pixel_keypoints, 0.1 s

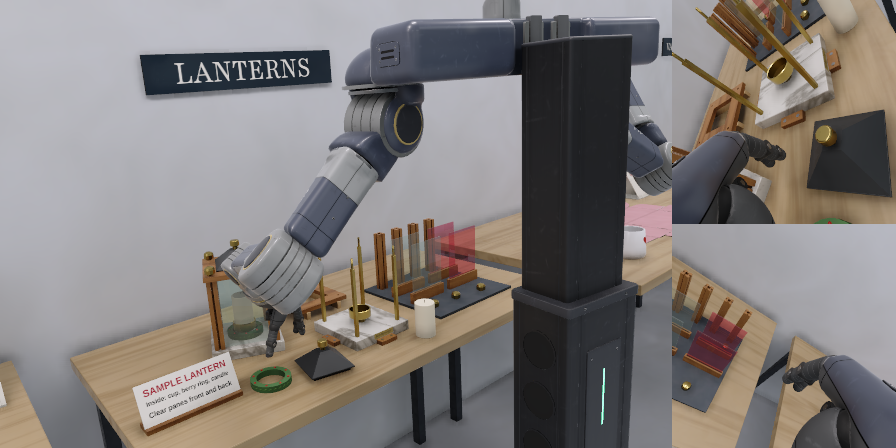R 560 -204 1419, 8 97 23, -49 -16 86, 96, tips 15 -12 123, 24 105 124, 6 106 125, -10 40 66, -22 39 59. L -111 251 1197, -1 96 28, -46 24 -85, 96, tips 15 12 123, 24 -105 125, 7 -106 125, -10 -41 66, -21 -39 60. Base. Camera 591, -8 -97 -23

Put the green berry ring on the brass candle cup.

R716309500734382500697379500t500500500i499500500m500500500r500500500l500500500 L436610481423707478450671483t500500501i500499500m500500500l500500500
